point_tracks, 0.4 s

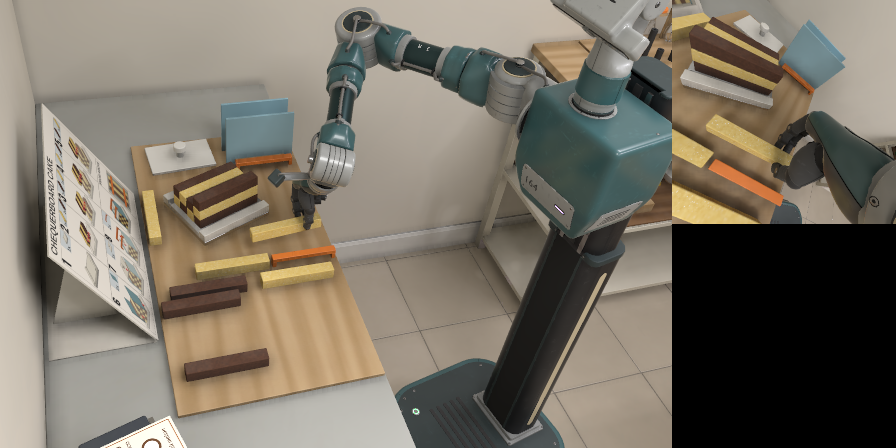R -67 -13 1536, -7 79 61, -32 -59 74, 17, tips 15 26 124, 24 58 125, 6 59 124, -10 41 57, -22 41 52. Base. Camera 1128, 10 -72 -68
0: (305.4, 168.7, 1.463)
1: (305.5, 222.0, 1.522)
2: (300.4, 211.6, 1.550)
3: (0.015, 0.026, 0.124)
4: (0.024, 0.058, 0.125)
5: (0.006, 0.059, 0.124)
6: (-0.010, 0.041, 0.057)
7: (-0.022, 0.041, 0.052)
base: (0.000, 0.000, 0.000)

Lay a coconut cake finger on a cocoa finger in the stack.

0: (283.2, 124.9, 1.454)
1: (285.1, 178.1, 1.519)
2: (280.6, 172.5, 1.535)
3: (0.016, 0.035, 0.122)
4: (0.023, 0.053, 0.124)
5: (0.006, 0.056, 0.123)
6: (-0.010, 0.043, 0.056)
7: (-0.022, 0.042, 0.051)
